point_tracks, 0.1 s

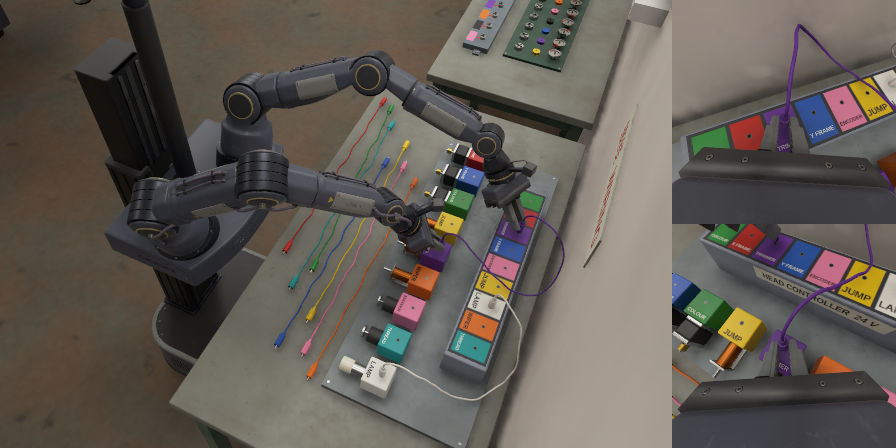R 248 48 1427, 63 38 67, 15 79 -59, 14. L 445 -2 1429, 41 86 31, -77 51 -38, 14. Base. Camera 1262, 0 -60 -80
0: (410.0, 223.6, 1.347)
1: (435.2, 237.0, 1.437)
2: (438.7, 248.2, 1.418)
10: (501.7, 178.7, 1.392)
11: (512.9, 225.7, 1.422)
12: (522.0, 218.7, 1.435)
base: (0.000, 0.000, 0.000)

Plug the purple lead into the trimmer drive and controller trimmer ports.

0: (409.5, 226.1, 1.353)
1: (435.4, 241.5, 1.440)
2: (437.4, 248.2, 1.428)
10: (500.6, 181.1, 1.399)
11: (513.4, 226.5, 1.433)
12: (518.8, 222.4, 1.440)
